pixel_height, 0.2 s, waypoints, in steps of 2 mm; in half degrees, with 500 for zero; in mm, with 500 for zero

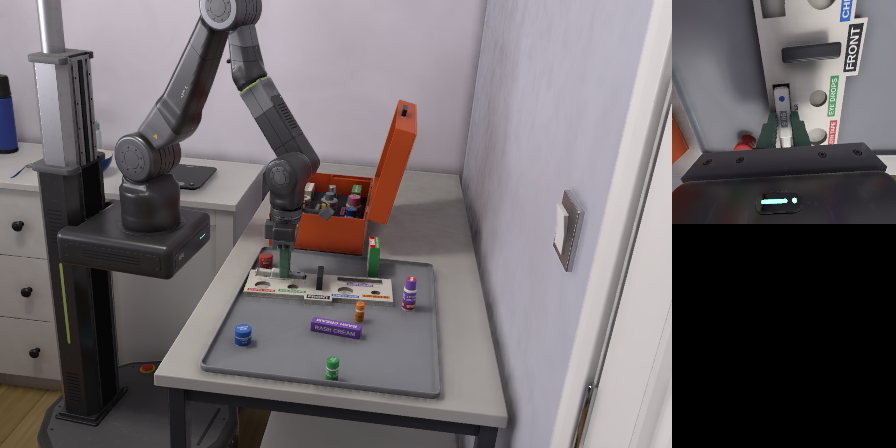R -73 649 1301, 0 100 0, -4 0 -100, 19. Camera 1511, 2 38 92, 100 -6 0

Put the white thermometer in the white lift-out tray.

R285268431500499500497
